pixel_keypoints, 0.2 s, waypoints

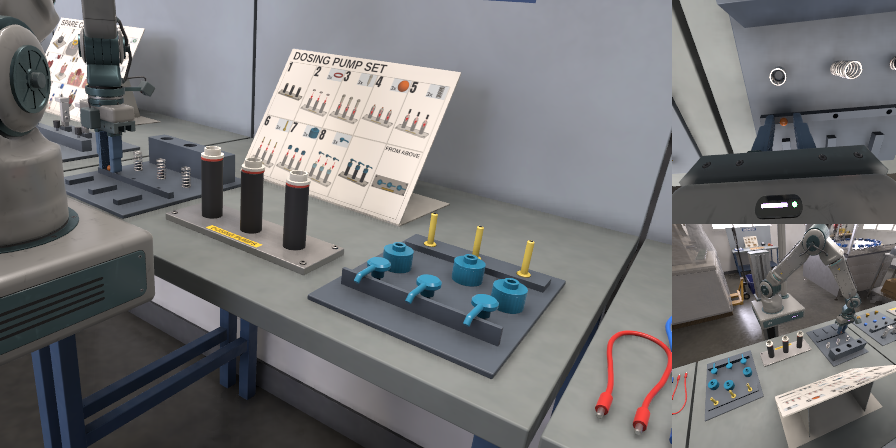R -448 -119 1089, -8 93 36, 81 27 -52, 26. Base. Camera 339, 8 -93 -36

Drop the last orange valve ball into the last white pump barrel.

R271319500271407496279411505 B500500500
